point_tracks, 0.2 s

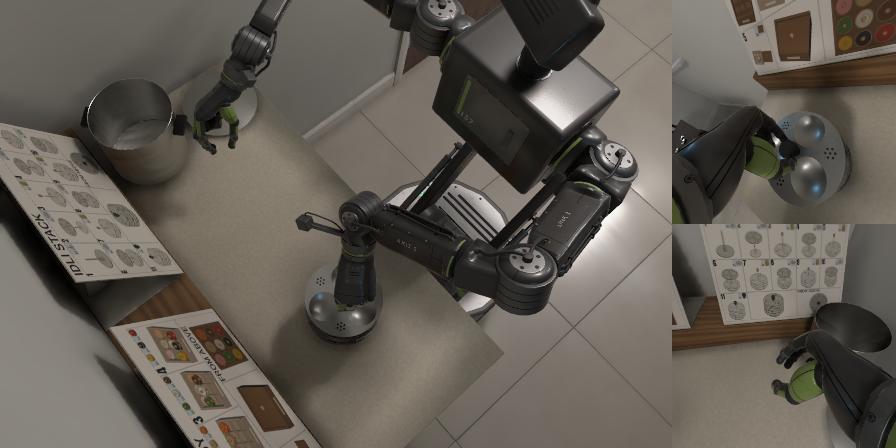R -247 -170 1312, 12 80 59, -98 20 -8, 25, tips 15 27 124, 23 66 125, 6 67 125, -10 40 66, -21 39 59. L 18 141 1225, -1 32 95, 10 -94 32, 13, tips 15 -26 124, 15 -65 125, 7 -43 71, -10 -40 64, -21 -39 58. Base. Camera 1349, 2 -37 -93
0: (207.3, 92.4, 1.241)
1: (230.9, 142.1, 1.314)
2: (210.2, 146.0, 1.310)
3: (0.015, 0.027, 0.124)
4: (0.023, 0.066, 0.125)
5: (0.006, 0.067, 0.125)
6: (-0.010, 0.040, 0.066)
7: (-0.021, 0.039, 0.059)
10: (345.7, 279.0, 1.111)
11: (344.7, 285.0, 1.230)
12: (343.1, 301.2, 1.219)
13: (0.015, -0.026, 0.124)
14: (0.015, -0.065, 0.125)
15: (0.007, -0.043, 0.071)
16: (-0.010, -0.040, 0.064)
17: (-0.021, -0.039, 0.058)
base: (0.000, 0.000, 0.000)

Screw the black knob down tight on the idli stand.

0: (207.7, 92.7, 1.241)
1: (231.3, 142.4, 1.313)
2: (210.7, 146.3, 1.310)
6: (-0.010, 0.040, 0.065)
10: (344.6, 278.8, 1.110)
11: (346.4, 289.3, 1.226)
12: (340.6, 297.2, 1.221)
13: (0.018, -0.057, 0.113)
14: (0.020, -0.037, 0.114)
15: (0.007, -0.043, 0.068)
16: (-0.010, -0.040, 0.061)
17: (-0.020, -0.039, 0.057)
